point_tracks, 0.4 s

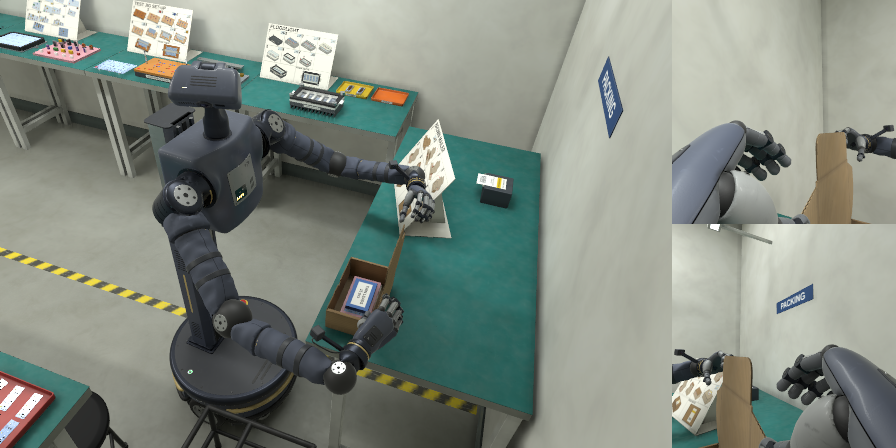R 103 208 1186, 15 -24 96, 73 -63 -27, 49, tips 14 15 124, 21 79 125, 4 79 125, -13 79 121, -27 81 109. L 225 -22 1467, -42 84 -35, -46 14 88, 50, tips 15 -14 124, 21 -79 126, 4 -79 125, -13 -80 122, -27 -82 109. Base. Camera 1956, 5 -76 -65
0: (372.9, 327.7, 1.071)
1: (366.0, 314.2, 1.196)
2: (386.5, 298.1, 1.177)
3: (0.014, 0.015, 0.124)
4: (0.021, 0.079, 0.125)
5: (0.004, 0.079, 0.125)
6: (-0.013, 0.079, 0.121)
7: (-0.027, 0.081, 0.109)
10: (421.6, 184.4, 1.509)
11: (401.2, 217.5, 1.497)
12: (414.6, 214.1, 1.436)
13: (0.015, -0.014, 0.124)
14: (0.021, -0.079, 0.126)
15: (0.004, -0.079, 0.125)
16: (-0.013, -0.080, 0.122)
17: (-0.027, -0.082, 0.109)
base: (0.000, 0.000, 0.000)

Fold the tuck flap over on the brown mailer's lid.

0: (381.2, 306.6, 1.119)
1: (373.7, 295.6, 1.243)
2: (393.5, 279.9, 1.225)
3: (0.015, 0.015, 0.124)
4: (0.021, 0.078, 0.126)
6: (-0.013, 0.078, 0.121)
10: (418.3, 196.7, 1.460)
11: (396.8, 230.7, 1.448)
12: (410.5, 227.9, 1.387)
